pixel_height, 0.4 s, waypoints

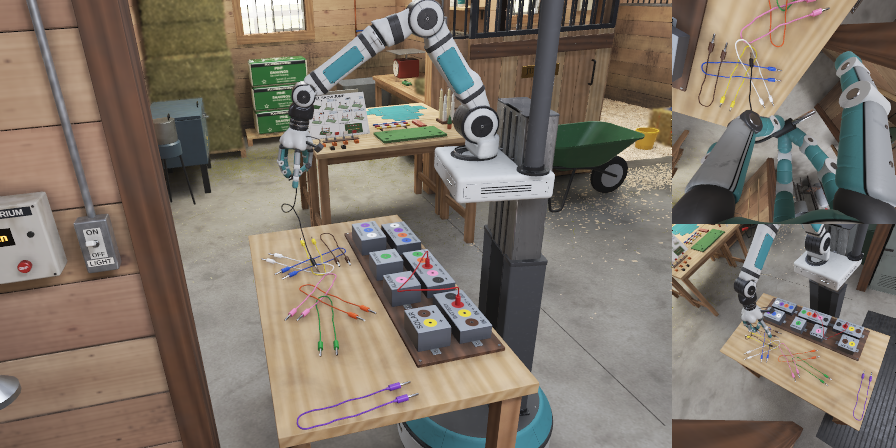R -167 522 1516, -22 97 -2, -97 -22 14, 9, tips 0 -13 146, 89 -29 145, 7 10 146, -6 10 146, -89 -29 145. Base. Camera 891, -2 42 91, 100 5 0

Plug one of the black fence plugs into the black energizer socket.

R294143466496510518510t500532474i501500500m487474478r513473479l500500500 B500500500
